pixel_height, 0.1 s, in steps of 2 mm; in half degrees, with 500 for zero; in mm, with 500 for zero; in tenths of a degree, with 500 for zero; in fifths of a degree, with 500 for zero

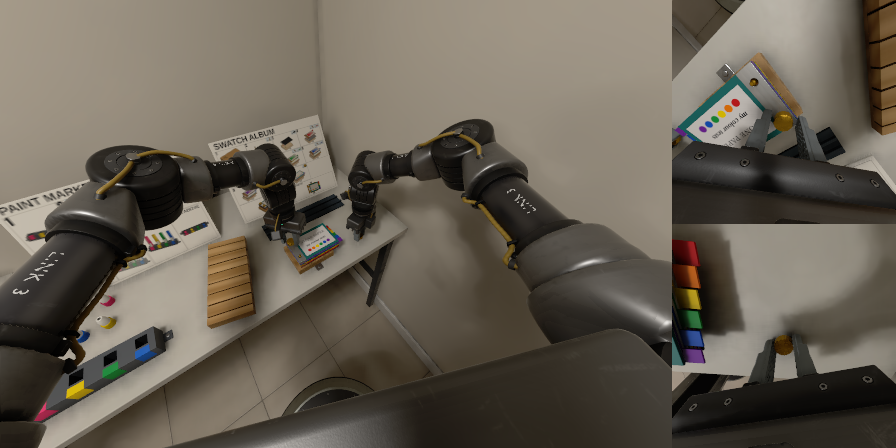R 85 635 504, 1 100 0, 60 0 80, 24. L -147 578 435, 0 100 0, -97 0 25, 34. Base. Head -12 49. Camera 1449, 0 75 66, 100 0 0

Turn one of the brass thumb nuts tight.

R358234407500500500494 L290240436500443500500
